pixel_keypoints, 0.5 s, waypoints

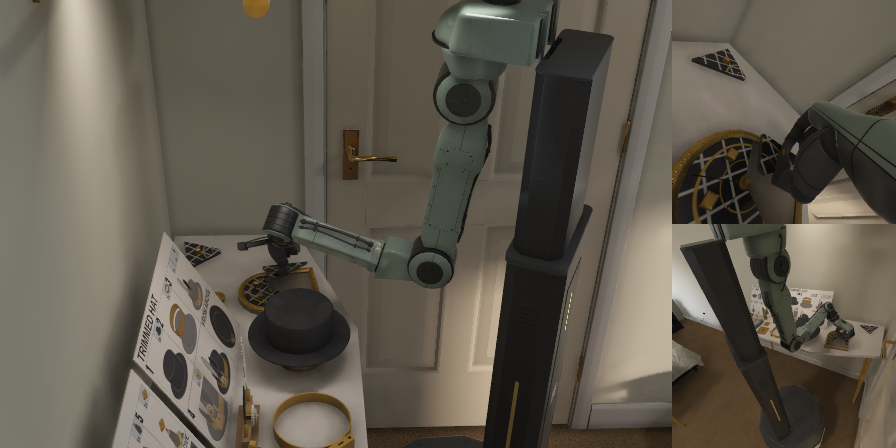R -130 110 2193, 10 79 60, -11 -59 80, 0, tips 23 41 128, 25 67 131, 8 54 76, -13 51 68. Base. Camera 1307, 0 -85 -53

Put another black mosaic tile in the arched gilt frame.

R440517502447577501447567504t500508496i502490495m500500500r500499500 B501500500
